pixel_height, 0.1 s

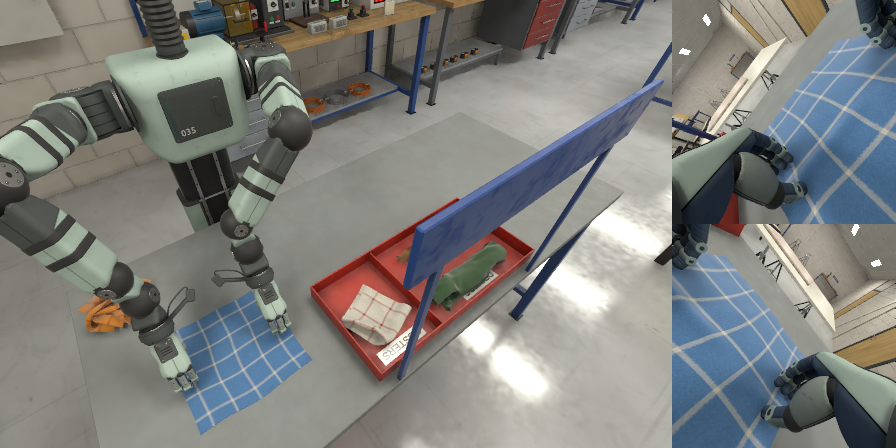R -328 757 285, -1 100 0, 56 0 -83, 25, tips 12 20 105, 18 57 105, 3 57 105, -10 58 102. L -162 757 399, -1 100 -1, -56 1 83, 26, tips 12 -20 105, 18 -58 105, 4 -59 105, -10 -59 102. Base. Camera 770, -1 72 69, 100 1 0

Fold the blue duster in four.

R189372009500500500489t501507499i500496500m500495500r500495500 L272323009500500500490t500495500i500505500m500505500r500504500 B500500500
